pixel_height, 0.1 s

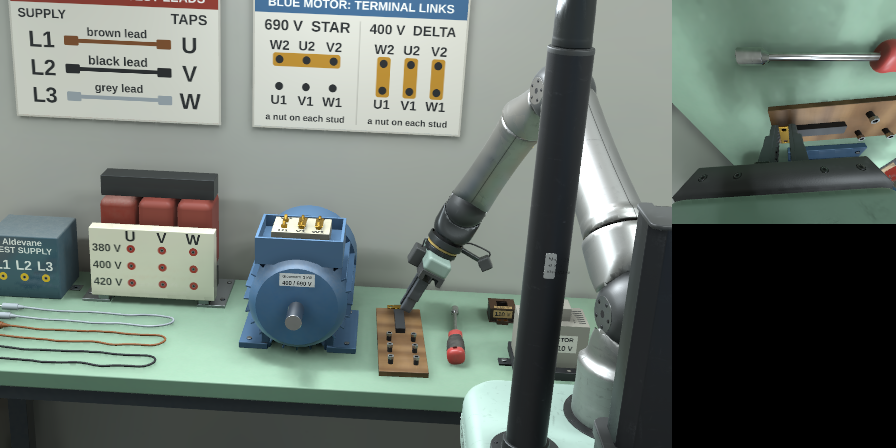R 165 770 1725, -44 90 1, -3 0 -100, 13. Camera 800, 1 34 94, 100 -4 0

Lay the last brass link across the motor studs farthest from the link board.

R407299036500500500487
